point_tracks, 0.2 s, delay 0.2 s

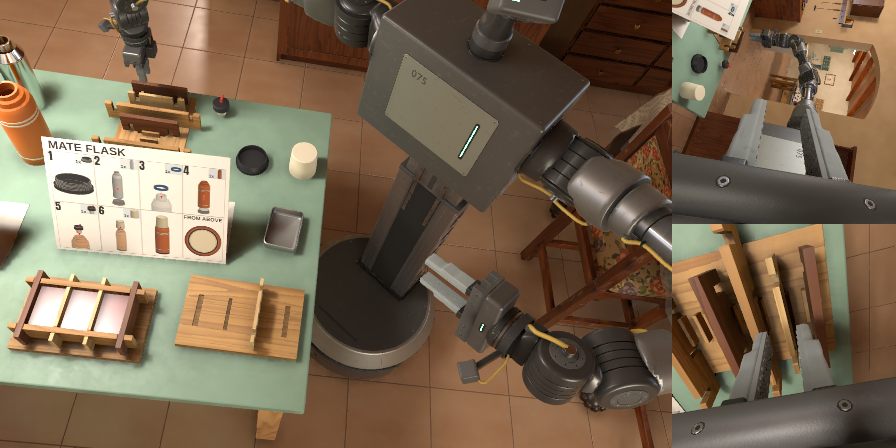R -530 -415 1466, -14 49 86, 7 -86 50, 23. L 143 71 784, -68 -55 48, 7 -71 -70, 32. Camera 1286, 14 -49 -86
0: (135.3, 38.4, 1.363)
1: (141.4, 78.4, 1.455)
2: (145.3, 67.2, 1.477)
10: (499.4, 323.2, 0.725)
11: (435.4, 259.7, 0.765)
12: (428.4, 282.2, 0.802)

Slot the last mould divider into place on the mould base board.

0: (133.7, 38.1, 1.369)
1: (139.7, 77.9, 1.462)
2: (143.6, 66.7, 1.483)
10: (499.5, 323.4, 0.726)
11: (435.5, 259.8, 0.765)
12: (428.5, 282.3, 0.802)
